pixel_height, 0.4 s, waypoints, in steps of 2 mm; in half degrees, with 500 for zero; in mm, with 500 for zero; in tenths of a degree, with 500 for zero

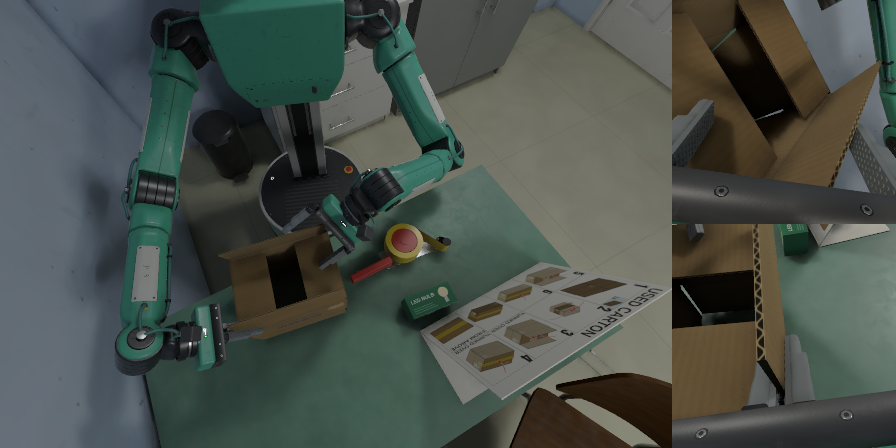R -189 672 65, 80 56 21, 31 -8 -95, 3. L -85 637 234, -78 46 -42, -62 -62 48, 109. Base. Camera 1658, -3 91 41, 100 3 0

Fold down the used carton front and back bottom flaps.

R255325492472499491498 L308255503507499490480 B500500500
